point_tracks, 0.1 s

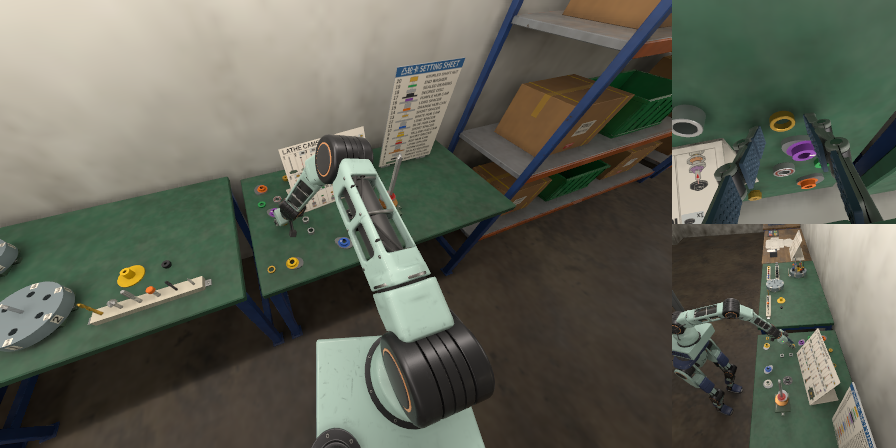R -232 -19 1009, -31 14 94, -83 43 -34, 50. Base. Camera 804, 0 -63 -78
0: (286.4, 214.1, 0.897)
1: (290.5, 215.6, 1.021)
2: (276.2, 222.2, 0.997)
base: (0.000, 0.000, 0.000)

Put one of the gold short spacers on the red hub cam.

0: (286.2, 214.3, 0.900)
1: (290.3, 215.7, 1.025)
2: (276.1, 222.3, 1.000)
